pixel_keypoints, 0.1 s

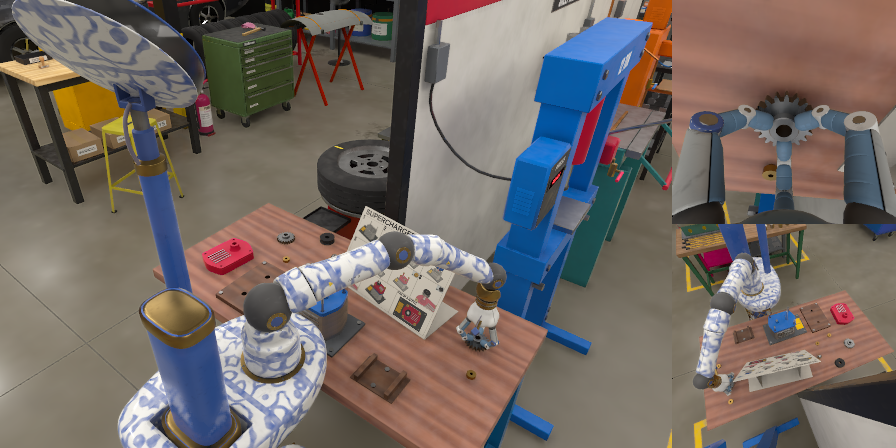R 430 352 1476, 0 83 55, -51 -48 72, 26, tips 0 -21 132, 18 10 131, -18 10 131. Base. Camera 1124, 0 -83 -55

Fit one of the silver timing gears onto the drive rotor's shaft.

R646625497643673501636663494t500517488i477486479m522487481 B500500500
